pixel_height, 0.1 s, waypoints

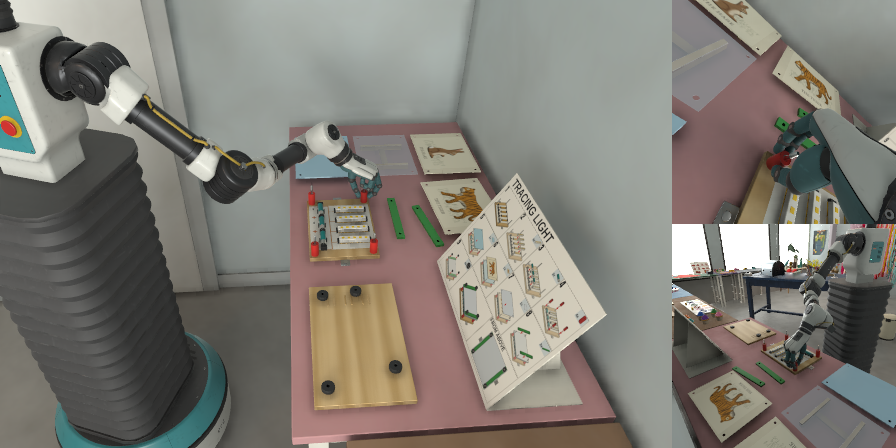R 84 864 1230, 5 100 -2, 100 -5 8, 14, tips 14 32 124, 23 60 125, 6 62 125, -10 43 56, -22 42 51. Base. Camera 906, 0 62 78, 100 -1 0

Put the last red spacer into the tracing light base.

R363185064501500500509t500497500i500505500m500505500r500500500l501499501 B500500500
